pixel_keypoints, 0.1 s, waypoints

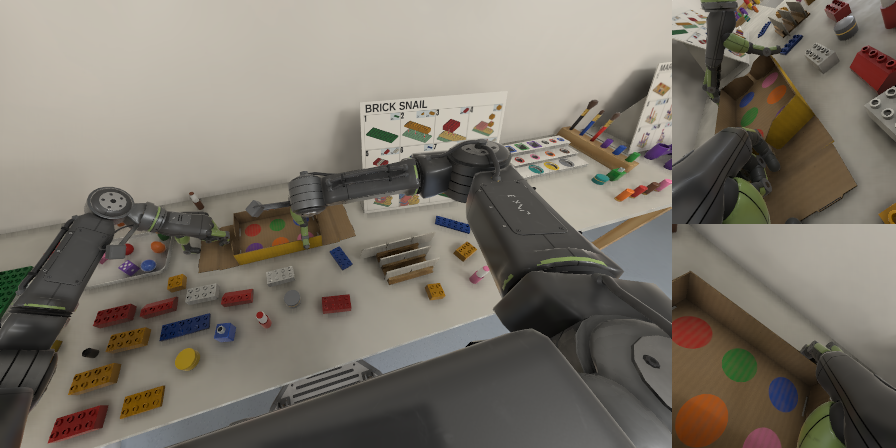R -98 2 625, -1 66 76, -27 -73 63, 96, tips 15 -37 106, 21 130 107, 4 130 108, -13 131 105, -31 124 85. L -333 66 605, 8 60 79, -96 27 -11, 32, tips 16 -13 108, 16 -77 108, 6 -43 74, -10 -40 66, -21 -39 59. Base. Head -15 51. Camera 516, 0 -63 -78

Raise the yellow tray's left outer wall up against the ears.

R461460516470530521463483515t503506505i501494504m501500500r500500500l500500498 L351491493371535495385529492t500493497i500500500m500500500r500500500l501500499 B499500500 E503499
